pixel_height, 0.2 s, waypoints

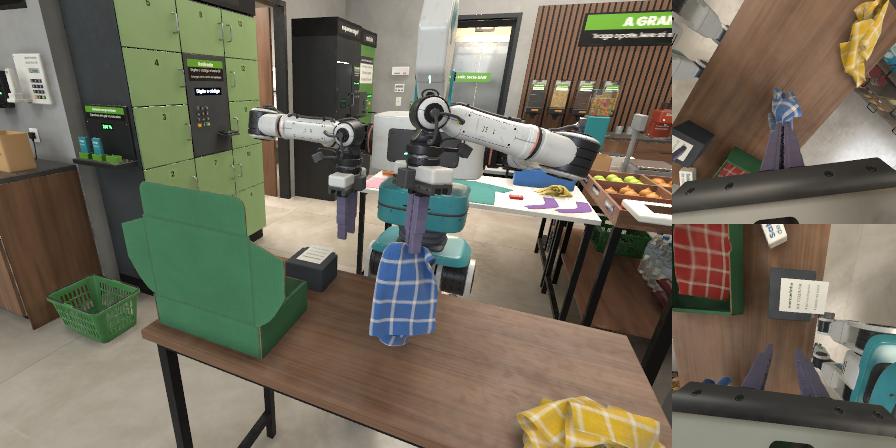R 36 375 905, 0 100 0, 46 0 89, 40. L 162 307 668, -3 100 -9, 39 -7 -92, 3. Base. Camera 558, 1 36 93, 100 -2 0

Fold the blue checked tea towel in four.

R345230182 L410248251498515499502 B500500500
